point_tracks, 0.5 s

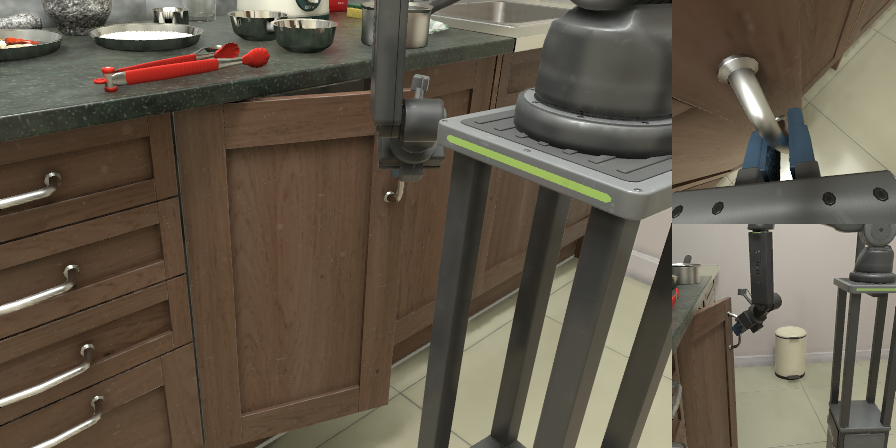R 109 -98 961, -4 22 97, 100 -1 4, 11. Camera 1052, 3 -89 -45
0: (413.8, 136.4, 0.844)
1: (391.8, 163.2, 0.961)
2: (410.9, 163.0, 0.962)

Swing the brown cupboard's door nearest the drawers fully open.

0: (406.0, 156.1, 0.764)
1: (410.7, 184.6, 0.879)
2: (424.1, 186.9, 0.873)
